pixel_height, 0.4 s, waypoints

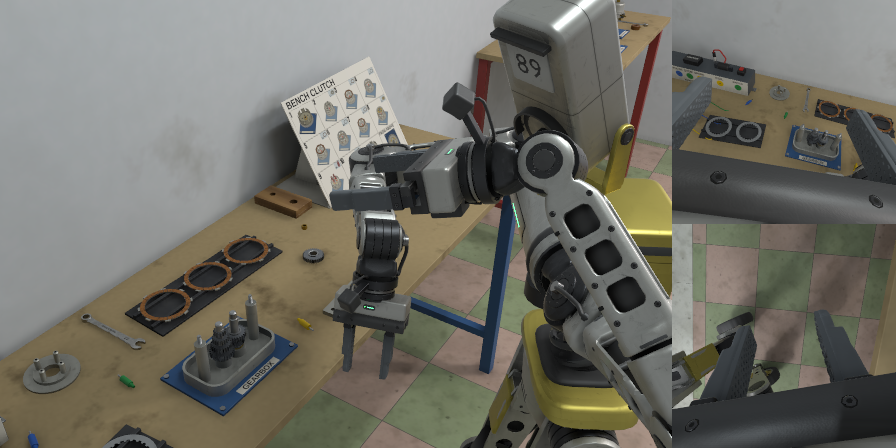R 42 782 809, -10 94 -33, -96 0 29, 48. L 30 386 697, -88 29 38, 43 11 90, 110. Base. Camera 956, 0 54 84, 100 1 0

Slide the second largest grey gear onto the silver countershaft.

R347308162496543506524 L364179570 B500500500
